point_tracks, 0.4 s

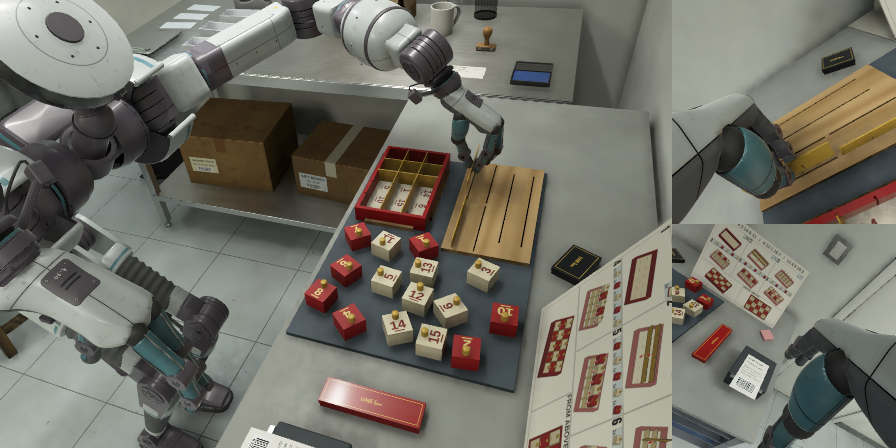R -212 156 589, 9 75 65, 93 18 -33, 119, tips 21 -14 152, 30 130 154, 6 130 155. L 302 -137 1185, 9 76 64, -94 -16 31, 0, tips 21 -47 153, 33 -65 155, 9 -66 154. Base. Camera 765, -9 -76 -65
0: (99.9, 292.9, 0.511)
1: (90.6, 350.7, 0.612)
2: (194.4, 384.4, 0.567)
3: (0.021, -0.014, 0.152)
4: (0.030, 0.130, 0.154)
5: (0.006, 0.130, 0.155)
10: (477.7, 111.4, 1.108)
11: (468.6, 160.0, 1.188)
12: (477.8, 161.1, 1.181)
13: (0.021, -0.047, 0.153)
14: (0.033, -0.065, 0.155)
15: (0.009, -0.066, 0.154)
base: (0.000, 0.000, 0.000)

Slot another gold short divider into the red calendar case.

0: (99.6, 293.8, 0.511)
1: (90.3, 351.3, 0.612)
2: (194.0, 385.1, 0.567)
10: (461.1, 103.7, 1.089)
11: (453.9, 154.2, 1.167)
12: (463.3, 153.5, 1.165)
13: (0.022, -0.053, 0.151)
14: (0.033, -0.063, 0.153)
15: (0.008, -0.064, 0.153)
